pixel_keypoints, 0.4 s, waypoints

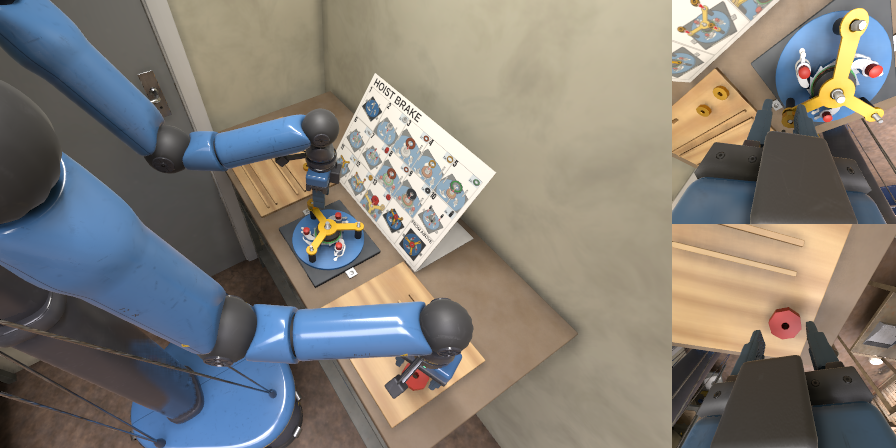R 156 277 695, 1 59 80, 80 47 -36, 60. L -37 -69 920, -3 56 83, -21 81 -55, 33. Base. Camera 790, -1 -60 -80

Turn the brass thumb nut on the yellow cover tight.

R594686498 L461399531466464518472439525 B500500500
